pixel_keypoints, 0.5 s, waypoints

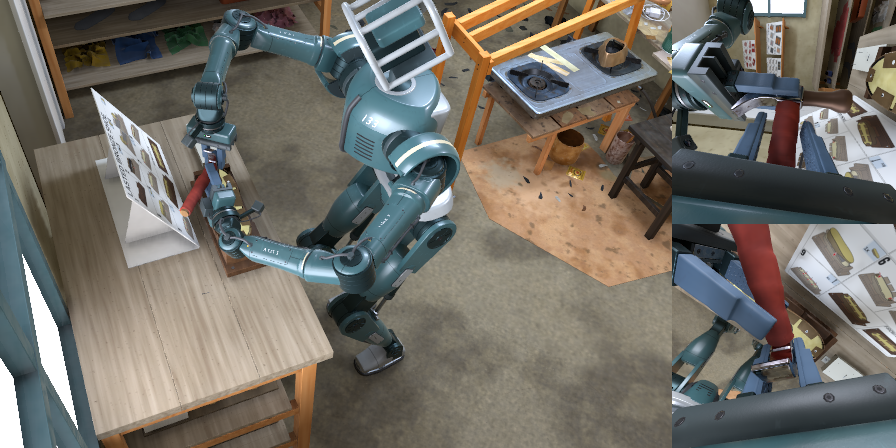R -304 -156 1710, -6 65 76, -96 -25 14, 25. L -314 -121 1678, -38 -79 47, -28 59 76, 42. Base. Camera 1476, 7 -64 -77

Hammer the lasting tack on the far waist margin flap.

R375351499382407500376404498 L392468499375432505374405506 B500500500
